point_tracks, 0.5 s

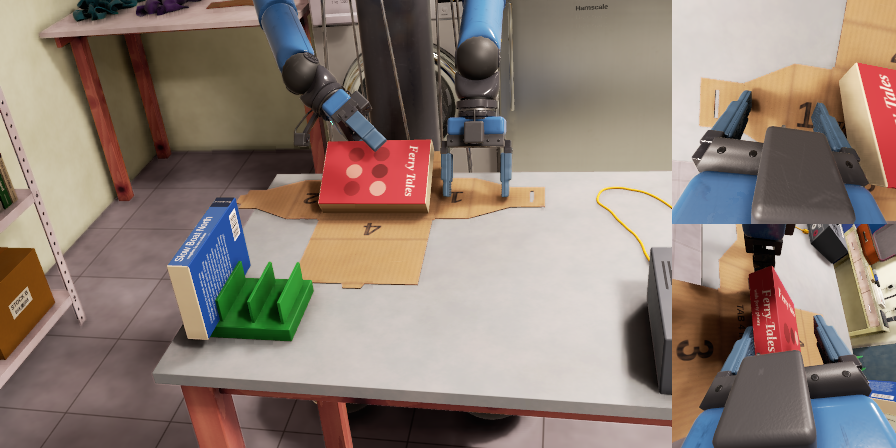R 79 -127 1408, 63 68 -37, -25 -28 -93, 80. L 240 -59 1382, 0 100 5, -96 -2 29, 88. Base. Camera 700, -13 -85 -51
0: (336.6, 107.4, 1.453)
1: (385.5, 160.3, 1.454)
2: (374.5, 139.2, 1.361)
10: (475.8, 118.6, 1.376)
11: (443.7, 188.8, 1.397)
12: (507.0, 189.1, 1.366)
base: (0.000, 0.000, 0.000)

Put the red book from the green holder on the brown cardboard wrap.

0: (339.7, 115.9, 1.469)
1: (389.6, 165.6, 1.488)
2: (378.9, 156.2, 1.392)
10: (475.2, 121.8, 1.380)
11: (443.4, 191.7, 1.403)
12: (506.5, 192.0, 1.372)
